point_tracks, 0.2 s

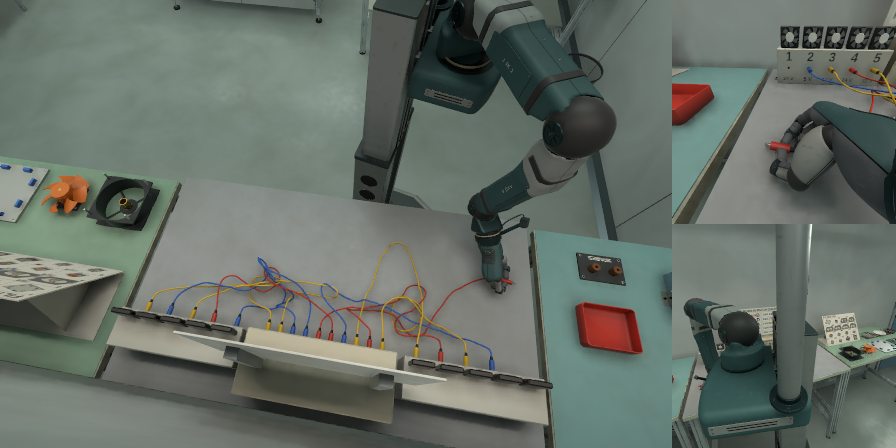R 472 165 966, 59 58 56, -42 82 -39, 1, tips 18 34 106, 19 56 107, 7 44 66. Base. Camera 943, -1 -44 -90
0: (489.4, 259.8, 0.899)
1: (505.1, 278.8, 0.971)
2: (503.4, 285.4, 0.962)
3: (0.018, 0.034, 0.106)
4: (0.019, 0.056, 0.107)
5: (0.007, 0.044, 0.066)
base: (0.000, 0.000, 0.000)

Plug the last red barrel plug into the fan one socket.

0: (489.3, 260.0, 0.900)
1: (504.9, 279.1, 0.971)
2: (503.3, 285.4, 0.963)
3: (0.018, 0.035, 0.105)
4: (0.019, 0.054, 0.107)
5: (0.007, 0.044, 0.067)
